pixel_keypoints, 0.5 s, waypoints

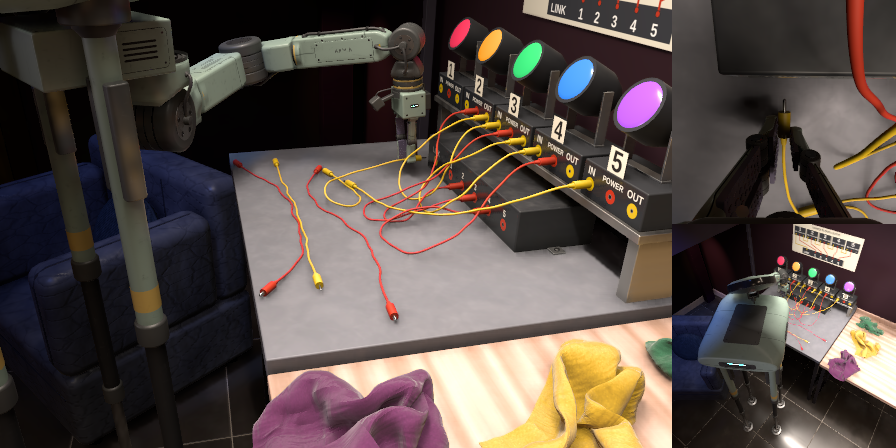R 165 -159 1379, 7 89 45, 22 43 -88, 12. Base. Camera 516, 0 -90 -44

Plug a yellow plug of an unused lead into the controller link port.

R576321502575396498579401506 B500500500
